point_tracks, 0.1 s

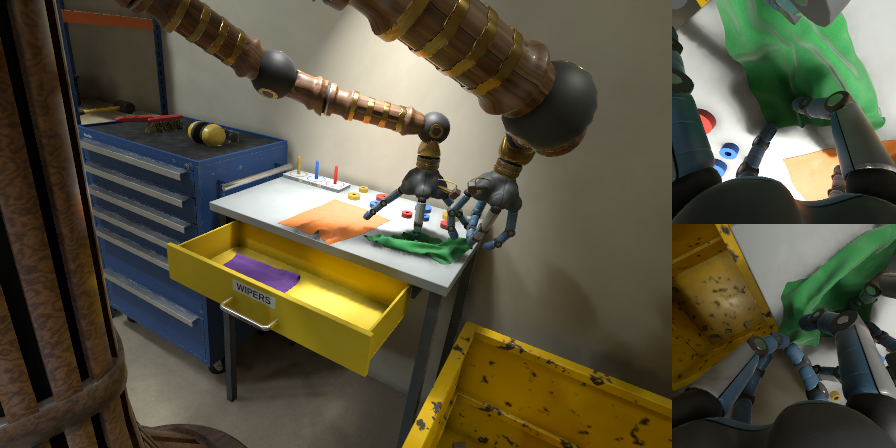R 345 38 1014, -28 86 42, 16 -39 91, 0, tips 0 -2 178, 43 0 179, 0 18 175, -42 0 179. L 230 15 1128, -6 91 41, -24 38 -89, 41, tips 0 30 179, 146 0 157, 0 -30 179, -146 0 158. Base. Camera 1342, 8 -91 -41
0: (492.2, 195.7, 0.963)
1: (471.6, 239.5, 1.005)
2: (470.4, 236.2, 1.023)
3: (0.000, -0.002, 0.178)
4: (0.043, 0.000, 0.179)
5: (0.000, 0.018, 0.175)
6: (-0.042, 0.000, 0.179)
10: (422.8, 188.1, 1.079)
11: (415.7, 232.7, 1.101)
12: (417.1, 224.2, 1.155)
13: (0.000, 0.030, 0.179)
14: (0.146, 0.000, 0.157)
15: (0.000, -0.030, 0.179)
16: (-0.146, 0.000, 0.158)
base: (0.000, 0.000, 0.000)

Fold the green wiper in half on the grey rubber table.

0: (492.3, 195.8, 0.963)
1: (471.6, 239.6, 1.005)
2: (470.4, 236.2, 1.023)
3: (0.000, 0.007, 0.172)
5: (0.000, 0.008, 0.170)
6: (-0.043, 0.000, 0.179)
10: (422.5, 188.8, 1.079)
11: (415.4, 233.4, 1.101)
12: (416.8, 224.8, 1.155)
13: (0.000, 0.031, 0.179)
16: (-0.145, 0.000, 0.158)
